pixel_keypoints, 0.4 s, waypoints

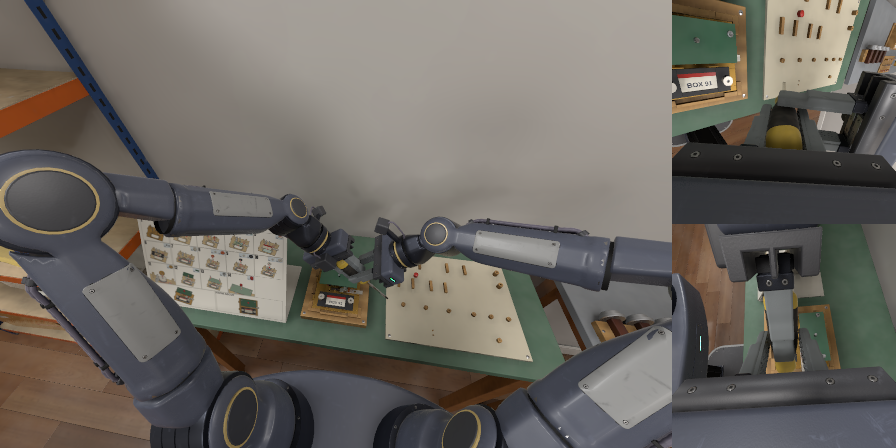R 48 113 606, -70 40 59, 15 -73 66, 34. L 45 114 607, 64 59 49, 75 -37 -55, 29. Base. Camera 1589, 0 -67 -74

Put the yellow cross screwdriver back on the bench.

R560544498519574517519563480 L484528500520568513513571487 B500500501
